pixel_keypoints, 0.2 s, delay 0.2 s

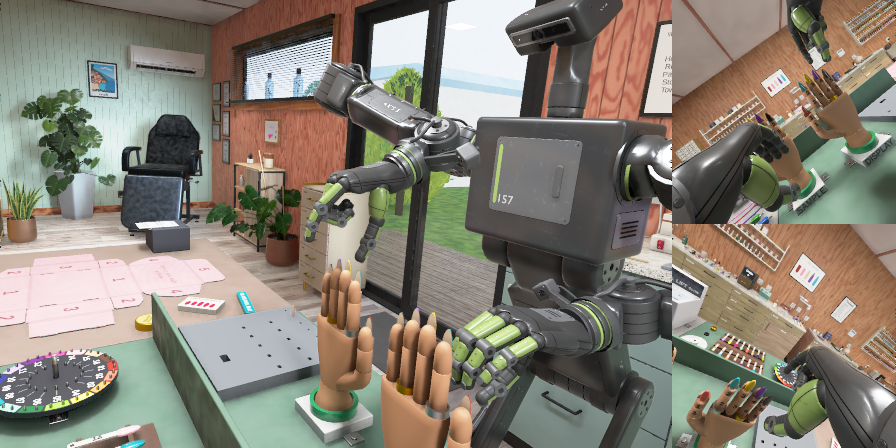R 2 26 607, -37 93 -3, -83 -35 -44, 46, tips 15 5 124, 15 89 125, 7 44 74, -10 41 64, -22 39 60. L 157 183 515, -67 74 -5, 67 64 38, 45, tips 15 -17 124, 21 -77 125, 4 -77 125, -13 -78 122, -27 -80 109. Camera 1218, 6 -98 -21

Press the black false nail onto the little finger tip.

R524384538516511544477490533t500499500i500501500m500500500r500499502l500500500 L703612508654747509621703506t500501500i500500500m500499500r500499500l500499500
